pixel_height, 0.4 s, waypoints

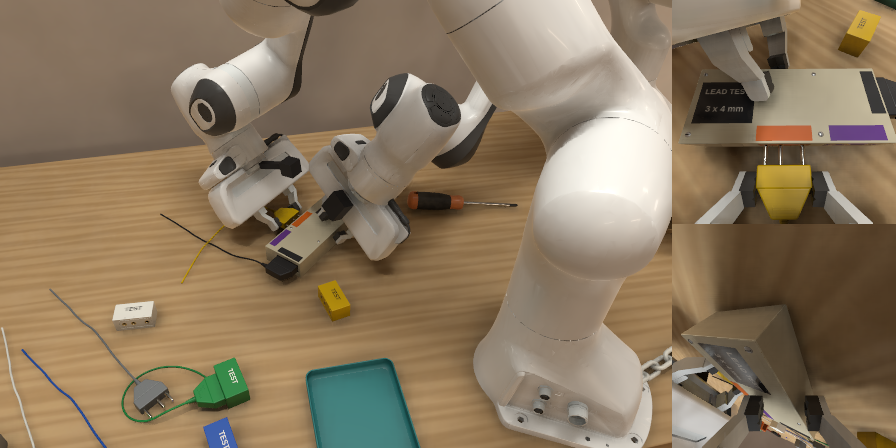R -6 593 681, -53 84 7, 54 41 -74, 34. L -94 608 728, 55 74 -39, -58 1 -81, 41. Camera 631, 0 66 76, 100 0 0

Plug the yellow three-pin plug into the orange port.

R333225033501501499499 L287215023500500500490
